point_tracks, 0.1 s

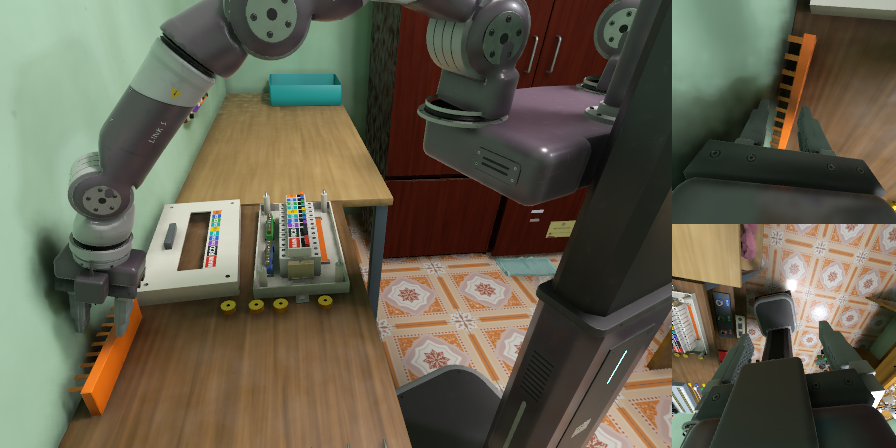R 334 -415 952, -2 86 52, 89 -22 40, 94. L -337 142 566, -28 84 47, 95 18 25, 41. Base. Camera 502, 2 -86 -52
0: (483.2, -4.9, 0.890)
1: (454.7, 53.4, 0.929)
2: (489.7, 51.1, 0.975)
10: (101.5, 254.8, 0.510)
11: (125.0, 323.4, 0.574)
12: (78.2, 318.6, 0.559)
base: (0.000, 0.000, 0.000)

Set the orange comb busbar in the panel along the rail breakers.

0: (483.3, -4.8, 0.890)
1: (454.7, 53.4, 0.930)
2: (489.8, 51.2, 0.976)
10: (105.7, 265.4, 0.518)
11: (128.2, 332.0, 0.582)
12: (81.9, 327.4, 0.567)
